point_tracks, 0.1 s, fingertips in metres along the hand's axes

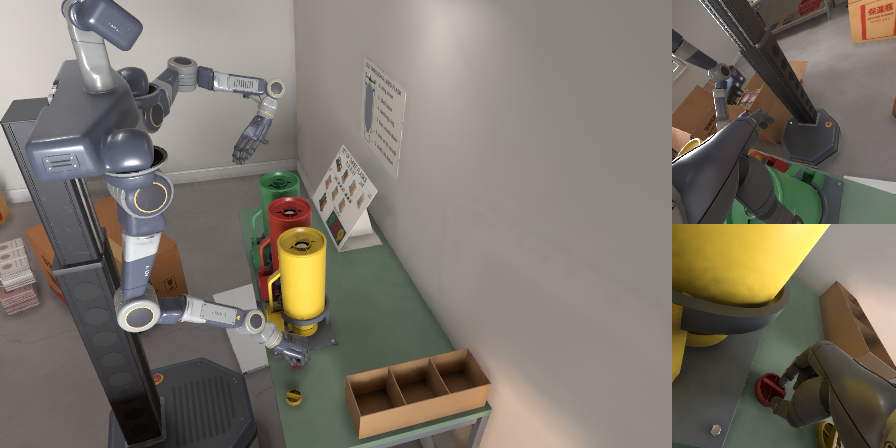R -115 413 1392, 5 82 58, 99 -10 6, 6, tips 15 32 124, 15 62 125, 7 43 74, -10 40 66, -21 39 60. L -294 -244 1620, -8 79 61, 51 -49 70, 96, tips 15 36 106, 21 -130 107, 4 -131 108, -13 -131 105, -31 -125 84. Base. Camera 1779, 2 -82 -57
0: (292.8, 333.3, 1.323)
1: (292.5, 360.9, 1.391)
2: (301.1, 359.9, 1.393)
3 thumb: (0.015, 0.032, 0.124)
4 index: (0.015, 0.062, 0.125)
5 middle: (0.007, 0.043, 0.074)
6 ring: (-0.010, 0.040, 0.066)
7 little: (-0.021, 0.039, 0.060)
10: (250.0, 121.8, 1.546)
11: (261.3, 147.0, 1.661)
12: (240.1, 159.9, 1.579)
13 thumb: (0.015, 0.036, 0.106)
14 index: (0.021, -0.130, 0.107)
15 middle: (0.004, -0.131, 0.108)
16 ring: (-0.013, -0.131, 0.105)
17 little: (-0.031, -0.125, 0.084)
base: (0.000, 0.000, 0.000)

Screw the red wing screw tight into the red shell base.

0: (292.8, 333.4, 1.323)
1: (293.3, 360.9, 1.391)
2: (300.3, 360.1, 1.393)
3 thumb: (0.015, 0.036, 0.124)
4 index: (0.015, 0.059, 0.125)
5 middle: (0.006, 0.043, 0.074)
15 middle: (0.004, -0.131, 0.107)
16 ring: (-0.012, -0.130, 0.105)
